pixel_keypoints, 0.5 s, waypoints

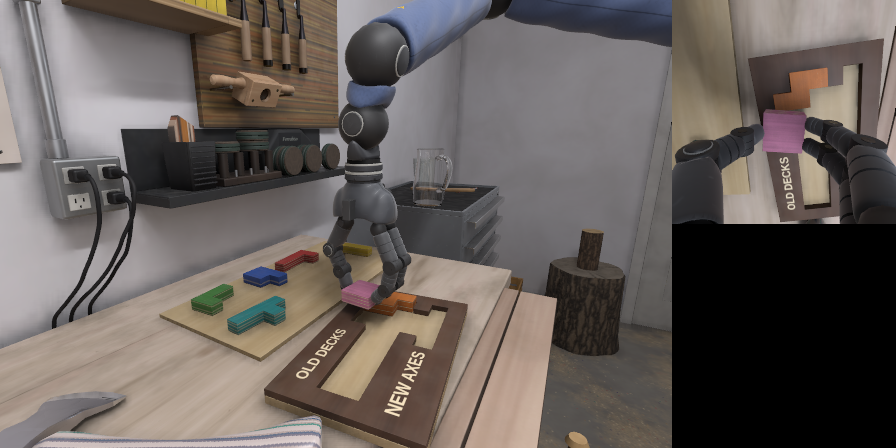R 48 102 620, 2 97 25, 79 13 -59, 50, tips 0 -37 176, 15 35 178, -15 35 178. Camera 329, -2 -97 -24

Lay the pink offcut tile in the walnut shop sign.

R536494478521594465552600492t500515496i500487497m500487497
